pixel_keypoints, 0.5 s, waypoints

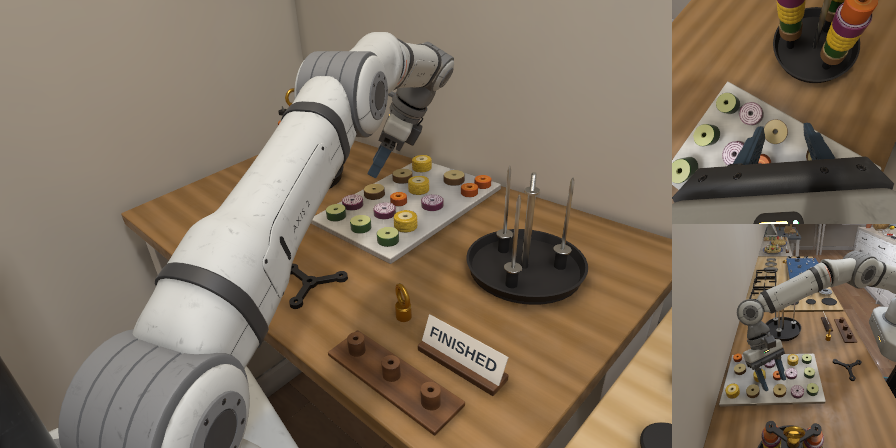R 85 -124 1056, -38 72 58, 23 -53 82, 55. Base. Camera 1393, -11 -85 -52

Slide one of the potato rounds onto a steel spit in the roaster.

R562349498535435493538411495 B500500500
